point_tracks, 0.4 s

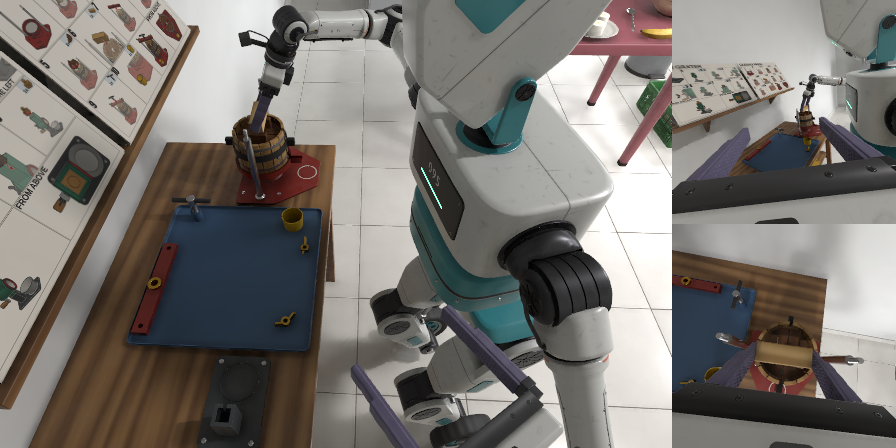R -203 -285 1138, -40 58 71, 2 -77 64, 95. L 86 147 525, -55 -59 59, 84 -42 35, 128. Base. Camera 918, -2 -63 -78
0: (270.5, 75.9, 1.052)
1: (254.1, 127.6, 1.101)
2: (260.0, 100.6, 1.174)
10: (480.8, 432.9, 0.454)
11: (452.3, 314.9, 0.551)
12: (356.0, 378.6, 0.498)
base: (0.000, 0.000, 0.000)

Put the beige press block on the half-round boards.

0: (268.1, 77.0, 1.061)
1: (250.5, 126.1, 1.114)
2: (257.3, 101.5, 1.180)
10: (481.1, 432.9, 0.454)
11: (452.3, 314.9, 0.551)
12: (356.2, 378.8, 0.498)
